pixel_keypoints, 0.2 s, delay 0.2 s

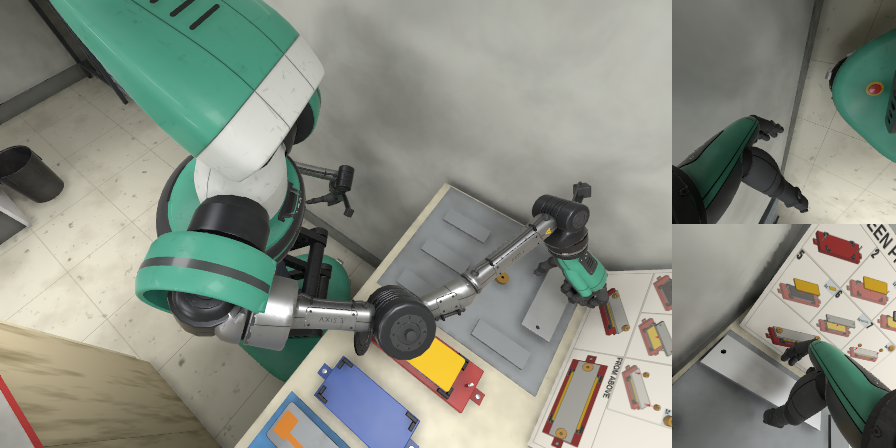R 477 128 682, 4 52 85, 77 53 -36, 79, tips 15 0 125, 24 93 125, 6 95 125, -10 40 66, -22 39 59. L -58 -79 1175, -77 25 59, -60 3 -80, 96, tips 15 12 123, 21 -106 124, 4 -106 125, -13 -107 122, -28 -104 102. Base. Camera 1574, -4 -51 -86

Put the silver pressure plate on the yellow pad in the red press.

R752560534696575527739613531t500502499i500499501m500497500r500500500l500500500 L509451500 B500500500
